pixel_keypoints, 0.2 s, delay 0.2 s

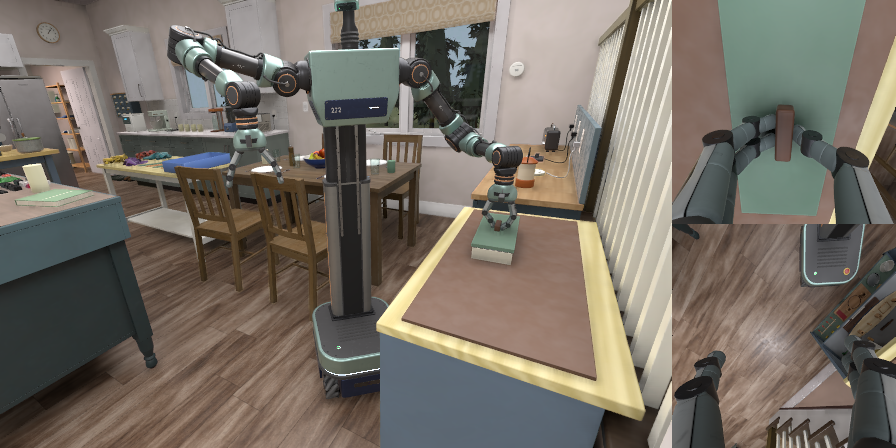R -237 -129 985, 5 93 36, 98 -11 15, 126, tips 0 -75 146, 12 74 147, -12 74 147. L 565 2 1166, 5 93 36, -87 -13 48, 12, tips 0 15 144, 12 -14 145, -12 -14 145. Base. Camera 534, -5 -93 -36

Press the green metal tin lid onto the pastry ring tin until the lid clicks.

R413371500394437500444430500i500500500m500500500 L664454503657502500663503505t500478489i500518492m500518492 B500500500
